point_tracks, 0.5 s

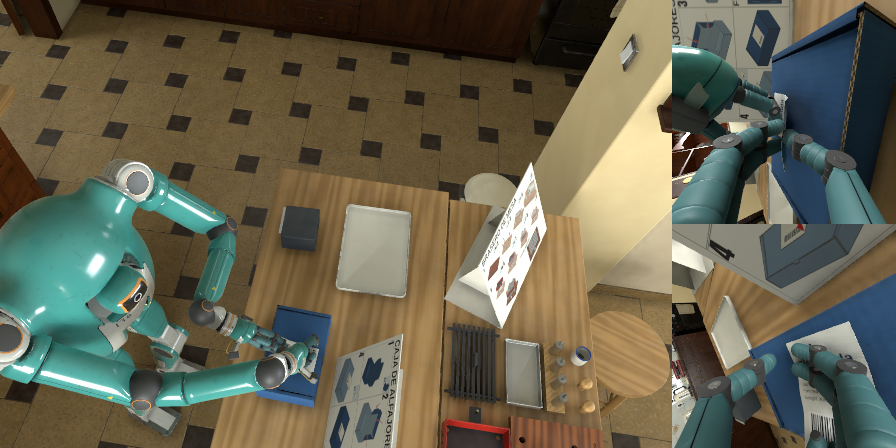R -66 342 1526, 38 -3 92, -50 83 23, 16, tips 0 -17 145, 12 16 147, -12 16 146. L -153 340 1514, 83 48 30, -50 37 79, 0, tips 0 6 146, 12 -7 147, -12 -8 147. Base. Camera 2356, 5 -53 -84
0: (291.2, 359.0, 1.415)
1: (314.2, 342.6, 1.522)
2: (307.9, 352.8, 1.530)
3: (0.000, -0.017, 0.145)
4: (0.012, 0.016, 0.147)
5: (-0.012, 0.016, 0.146)
10: (240.1, 329.7, 1.478)
11: (277.3, 348.8, 1.522)
12: (280.4, 347.4, 1.506)
13: (0.000, 0.006, 0.146)
14: (0.012, -0.007, 0.147)
15: (-0.012, -0.008, 0.147)
base: (0.000, 0.000, 0.000)

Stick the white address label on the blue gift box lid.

0: (291.0, 360.0, 1.423)
1: (314.0, 343.5, 1.529)
2: (307.6, 353.8, 1.538)
10: (240.1, 329.7, 1.478)
11: (277.3, 348.8, 1.522)
12: (280.4, 347.4, 1.507)
13: (0.000, 0.001, 0.143)
14: (0.012, -0.003, 0.145)
15: (-0.012, -0.004, 0.146)
